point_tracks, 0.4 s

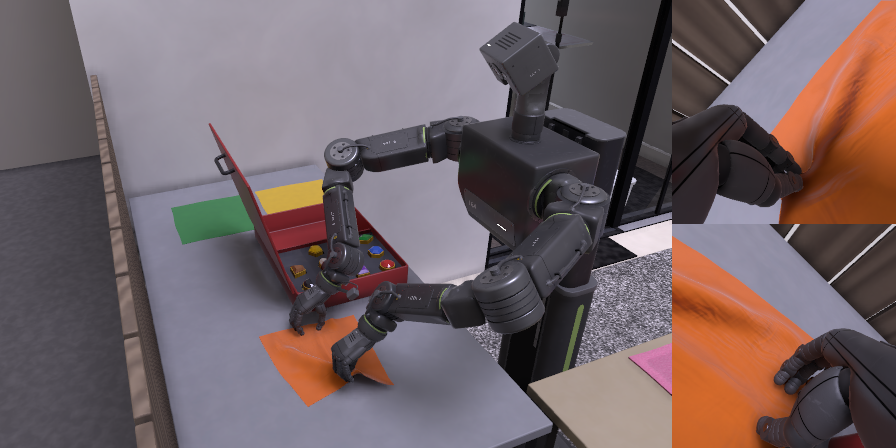R -64 258 1416, 1 87 50, -95 16 -26, 30, tips 13 18 104, 18 61 105, 4 61 105, -11 62 102, -23 63 92. L 23 322 1250, 1 87 50, 95 -16 26, 0, tips 14 -35 104, 17 -43 106, 4 -40 106, -11 -39 102, -23 -40 92. Base. Camera 951, -2 -86 -51
0: (307.3, 288.1, 1.356)
1: (318.8, 325.3, 1.422)
2: (299.2, 329.5, 1.409)
3: (0.013, 0.018, 0.104)
4: (0.018, 0.061, 0.105)
5: (0.004, 0.061, 0.105)
6: (-0.011, 0.062, 0.102)
7: (-0.023, 0.063, 0.092)
10: (345.2, 327.7, 1.190)
11: (349.7, 369.4, 1.253)
12: (341.0, 371.5, 1.248)
13: (0.014, -0.035, 0.104)
14: (0.017, -0.043, 0.106)
15: (0.004, -0.040, 0.106)
16: (-0.011, -0.039, 0.102)
17: (-0.023, -0.040, 0.092)
base: (0.000, 0.000, 0.000)

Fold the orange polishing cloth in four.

0: (307.7, 289.8, 1.359)
1: (319.1, 326.8, 1.425)
2: (299.5, 331.1, 1.412)
3: (0.013, 0.017, 0.104)
10: (345.2, 327.7, 1.190)
11: (349.7, 369.3, 1.253)
12: (341.0, 371.5, 1.248)
13: (0.016, -0.056, 0.094)
14: (0.016, -0.030, 0.100)
15: (0.004, -0.033, 0.102)
16: (-0.011, -0.038, 0.102)
